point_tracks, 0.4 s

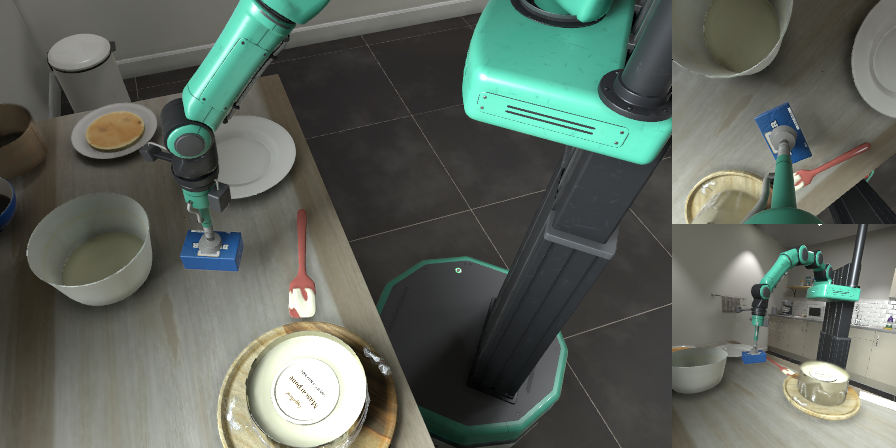R -223 37 952, -6 62 78, 40 -70 59, 0. Camera 870, -1 -62 -78
0: (201.4, 199.8, 0.858)
1: (207.8, 247.9, 0.946)
2: (213.8, 239.8, 0.958)

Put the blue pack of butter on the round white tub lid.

0: (209.3, 206.0, 0.823)
1: (216.0, 256.0, 0.910)
2: (220.6, 247.1, 0.922)
